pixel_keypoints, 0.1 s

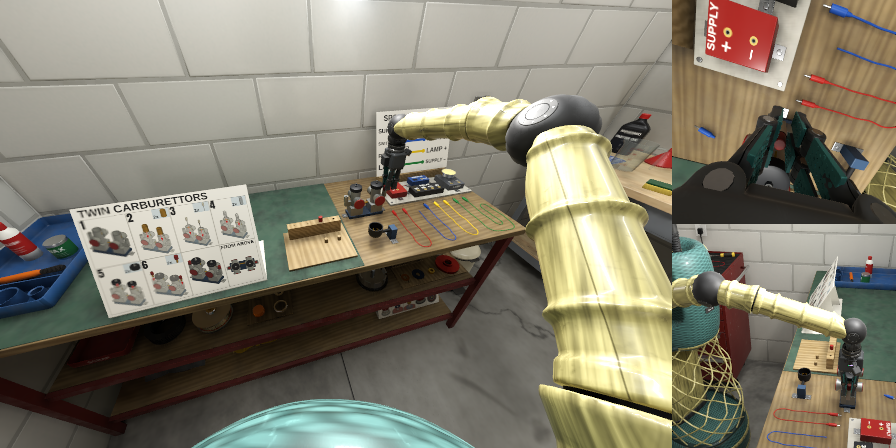R 225 -166 948, -1 77 64, 27 62 -74, 14. Camera 591, 0 -78 -63

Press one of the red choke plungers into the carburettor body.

R556405511550443505553447515
